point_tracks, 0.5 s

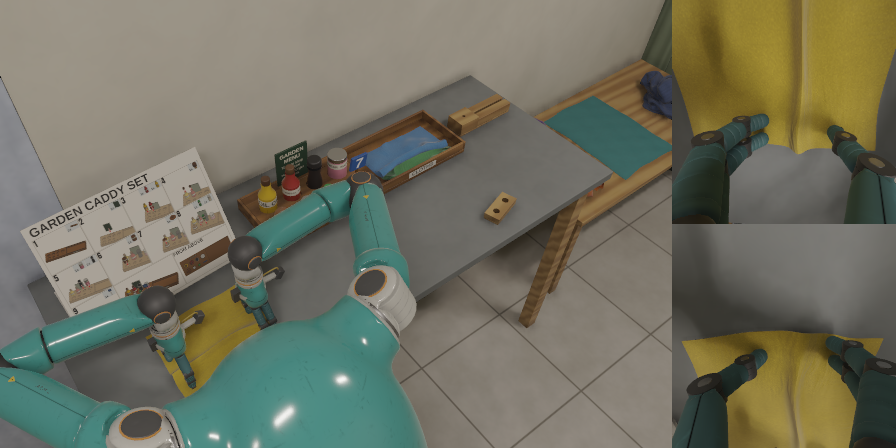R -188 215 1470, -1 66 75, 60 60 -52, 66, tips 0 -27 145, 12 53 147, -12 58 147. L -345 304 1388, -1 64 77, 59 62 -51, 65, tips 0 58 148, 12 -24 146, -12 -24 146. Base. Camera 2074, 0 -67 -74
0: (249.4, 285.0, 1.380)
1: (244.4, 303.1, 1.492)
2: (264.1, 328.1, 1.448)
3: (0.000, -0.027, 0.145)
4: (0.012, 0.053, 0.147)
5: (-0.012, 0.058, 0.147)
10: (167.3, 333.8, 1.296)
11: (187.0, 376.0, 1.367)
12: (168.8, 347.4, 1.410)
13: (0.000, 0.058, 0.148)
14: (0.012, -0.024, 0.146)
15: (-0.012, -0.024, 0.146)
base: (0.000, 0.000, 0.000)

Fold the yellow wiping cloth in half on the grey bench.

0: (252.7, 288.8, 1.375)
1: (247.0, 306.1, 1.488)
2: (267.3, 332.0, 1.442)
4: (0.012, 0.058, 0.147)
10: (170.6, 338.8, 1.290)
11: (191.1, 382.7, 1.358)
12: (170.2, 349.7, 1.407)
13: (0.000, 0.070, 0.145)
